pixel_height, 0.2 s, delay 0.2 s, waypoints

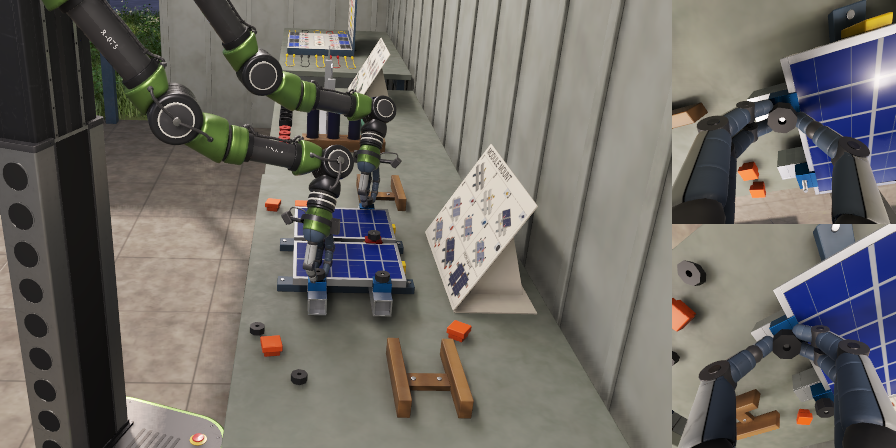R -8 744 1402, 0 100 1, 34 -1 94, 20, tips 0 -18 144, 12 18 145, -12 21 146. L 117 745 1834, 1 100 1, -32 1 -95, 20, tips 0 19 144, 12 -20 146, -12 -17 146. Base. Camera 845, 2 41 91, 100 -5 0

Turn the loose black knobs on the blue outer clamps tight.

R316271102500619501486t500519492i500486495m500482494 L366198101500619501486t500479491i500520493m500515494 B500500500
